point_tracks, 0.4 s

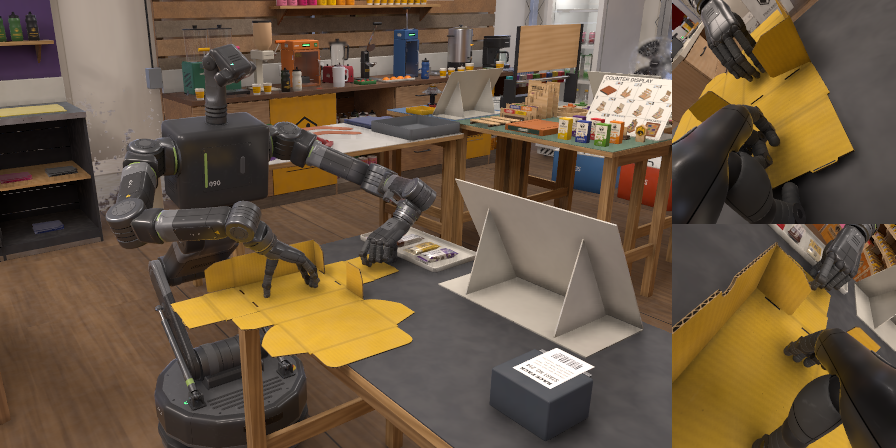R -115 152 1498, 5 94 32, 85 -21 48, 96, tips 15 -11 122, 21 104 125, 4 104 126, -13 105 122, -28 103 103. L 112 115 1646, -8 96 25, 81 -8 59, 28, tips 16 -17 107, 16 -77 107, 6 -44 75, -10 -40 66, -22 -39 60. Base. Camera 643, -2 -95 -32
0: (283.8, 239.6, 1.460)
1: (266.2, 292.3, 1.470)
2: (308.6, 279.7, 1.527)
3: (0.015, -0.011, 0.122)
4: (0.021, 0.104, 0.125)
5: (0.004, 0.104, 0.126)
6: (-0.013, 0.105, 0.122)
7: (-0.028, 0.103, 0.103)
10: (381.7, 222.6, 1.616)
11: (383.9, 265.0, 1.660)
12: (370.1, 267.2, 1.632)
13: (0.016, -0.017, 0.107)
14: (0.016, -0.077, 0.107)
15: (0.006, -0.044, 0.075)
16: (-0.010, -0.040, 0.066)
17: (-0.022, -0.039, 0.060)
base: (0.000, 0.000, 0.000)

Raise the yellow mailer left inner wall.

0: (284.7, 246.5, 1.467)
1: (267.3, 297.8, 1.479)
2: (305.7, 287.3, 1.532)
3: (0.013, -0.006, 0.123)
4: (0.021, 0.105, 0.124)
5: (0.005, 0.101, 0.128)
10: (378.9, 224.4, 1.612)
11: (381.3, 266.7, 1.657)
12: (367.4, 269.0, 1.629)
13: (0.016, -0.017, 0.106)
14: (0.016, -0.076, 0.108)
15: (0.006, -0.044, 0.074)
16: (-0.010, -0.040, 0.065)
17: (-0.021, -0.039, 0.059)
